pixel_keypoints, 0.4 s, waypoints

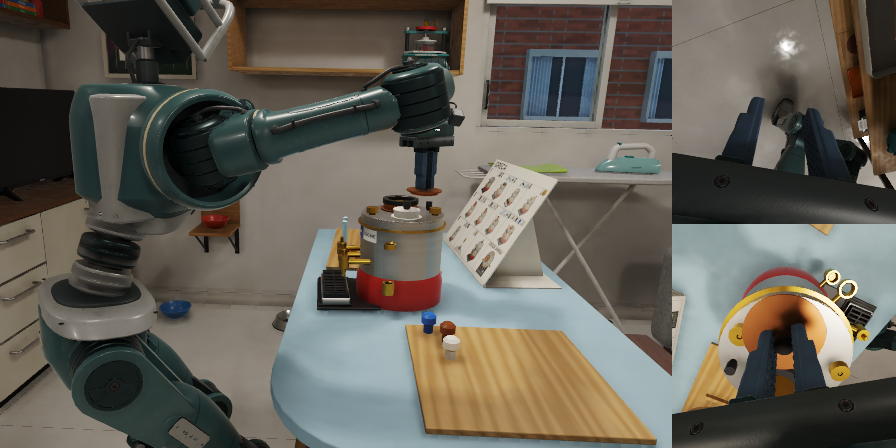R 180 -84 1013, -2 97 23, -78 13 -61, 15. L -267 -124 1479, -2 97 24, 83 15 -54, 34. Base. Camera 428, 2 -97 -24

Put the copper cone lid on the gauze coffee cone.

R569341585571423581561425586 L408375500416438500403435500 B500500500
